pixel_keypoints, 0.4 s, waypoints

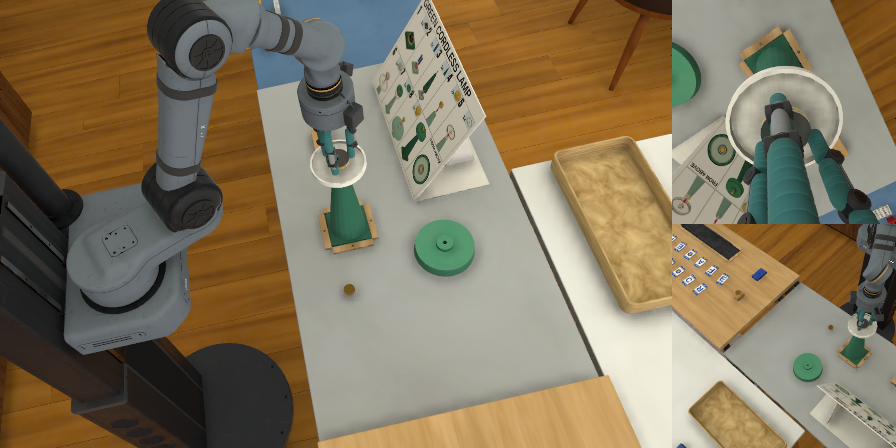R 2 -136 1224, 11 52 85, -93 36 -10, 44. Camera 1244, -10 -52 -85

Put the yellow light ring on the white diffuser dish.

R493340500518388501483409499
